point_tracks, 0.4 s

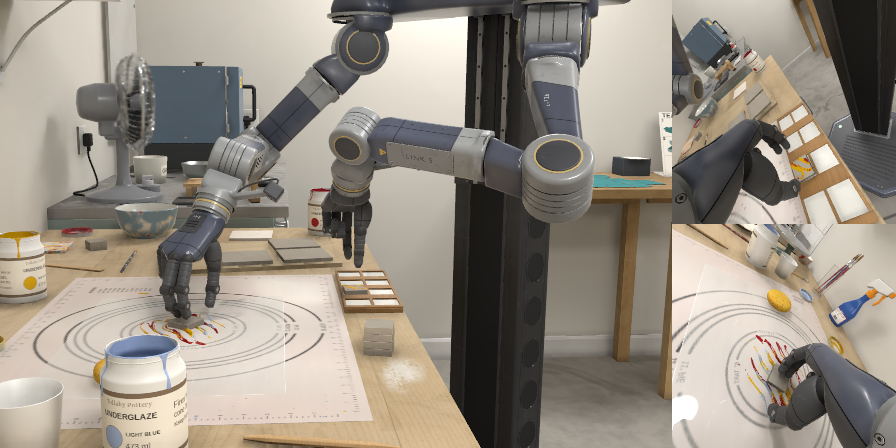R -212 121 1151, -1 99 17, -51 14 -85, 47, tips 15 16 124, 24 78 125, 7 78 126, -10 40 66, -21 39 59. L 33 52 1281, 0 99 17, 11 17 -98, 46, tips 15 -16 124, 24 -77 125, 6 -78 125, -10 -40 66, -21 -39 60. Base. Camera 1206, 0 -99 -17
0: (193.1, 225.0, 1.131)
1: (209.3, 298.1, 1.179)
2: (179.9, 308.3, 1.122)
3: (0.015, 0.016, 0.124)
4: (0.024, 0.078, 0.125)
5: (0.007, 0.078, 0.126)
6: (-0.010, 0.040, 0.066)
7: (-0.021, 0.039, 0.059)
10: (355.0, 183.2, 1.261)
11: (357.4, 258.2, 1.249)
12: (352.1, 249.9, 1.314)
13: (0.015, -0.016, 0.124)
14: (0.024, -0.077, 0.125)
15: (0.006, -0.078, 0.125)
16: (-0.010, -0.040, 0.066)
17: (-0.021, -0.039, 0.060)
base: (0.000, 0.000, 0.000)

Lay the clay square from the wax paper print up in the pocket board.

0: (182.6, 229.2, 1.110)
1: (199.5, 303.4, 1.159)
2: (169.3, 314.1, 1.102)
4: (0.024, 0.077, 0.125)
5: (0.006, 0.077, 0.125)
6: (-0.010, 0.040, 0.065)
7: (-0.022, 0.040, 0.059)
10: (355.3, 183.2, 1.261)
11: (357.7, 258.1, 1.249)
12: (352.4, 249.9, 1.314)
13: (0.015, -0.016, 0.125)
16: (-0.010, -0.040, 0.065)
17: (-0.021, -0.039, 0.059)
